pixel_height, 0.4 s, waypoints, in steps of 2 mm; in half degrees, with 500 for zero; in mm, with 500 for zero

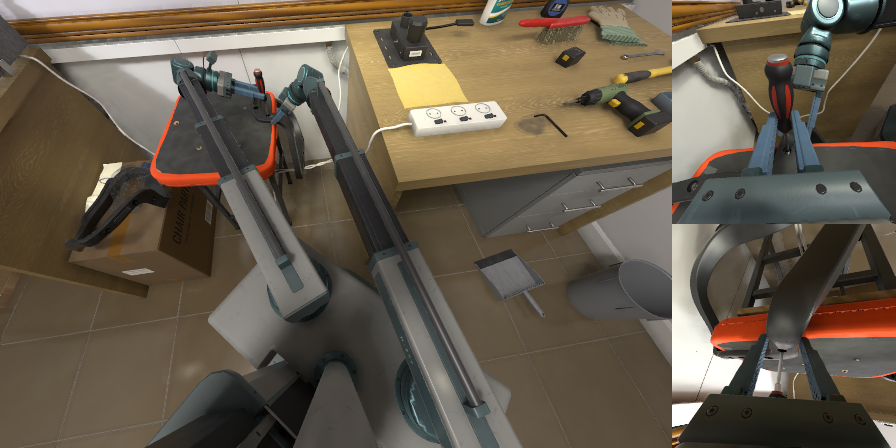R -232 619 786, -63 74 21, -27 4 -96, 47. L -270 529 796, 92 36 12, 13 0 -99, 20. Camera 1211, 0 89 45, 100 0 0

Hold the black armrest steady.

R276116296500502500491 L260092342500502498480
